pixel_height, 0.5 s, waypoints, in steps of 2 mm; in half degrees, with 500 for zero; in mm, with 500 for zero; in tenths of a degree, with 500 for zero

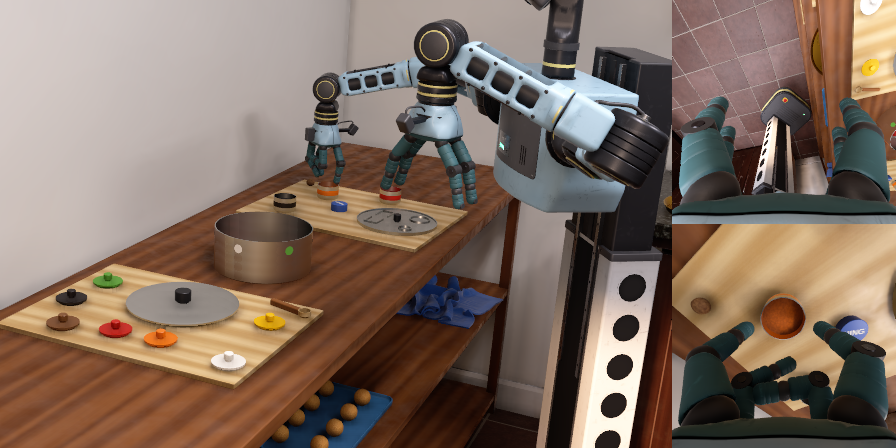R 10 686 2533, 0 100 0, 51 0 -86, 61, tips 19 -39 131, 19 38 131, -19 -19 83, -19 6 118. L 169 429 1545, 1 100 0, -78 0 63, 112, tips 19 66 131, 19 -66 131, -19 -66 131, -19 66 131. Base. Camera 1536, 2 30 95, 100 -6 0

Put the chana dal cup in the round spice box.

R321184413500500500501t500501499i500499500m500498502r500504497 L428187554500500500500 B500500500
